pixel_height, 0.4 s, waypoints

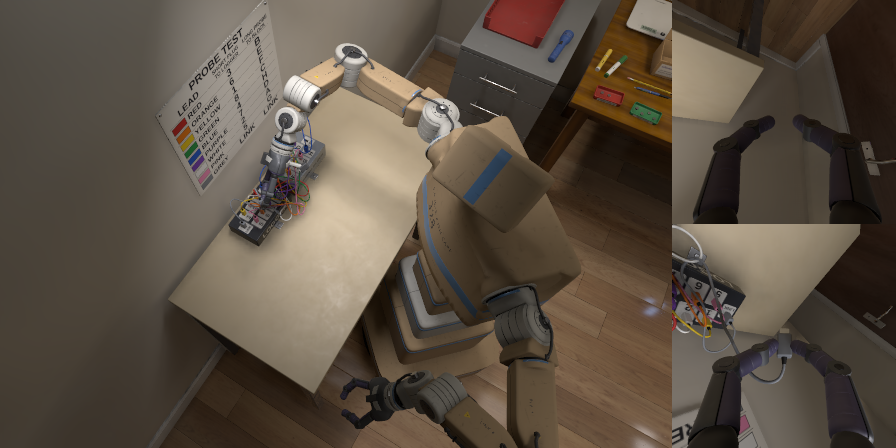R -218 1157 624, -36 69 -62, 23 -58 -78, 11, tips 0 -14 146, 0 14 146. L 3 1223 109, -68 73 -4, 6 1 -100, 20, tips 0 18 146, 0 -18 147. Base. Camera 1389, -2 90 43, 100 2 0

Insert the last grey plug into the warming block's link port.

R263195230510484509489t500516493i500475488 L345403165500500500499t500500500i500500500 B500500500
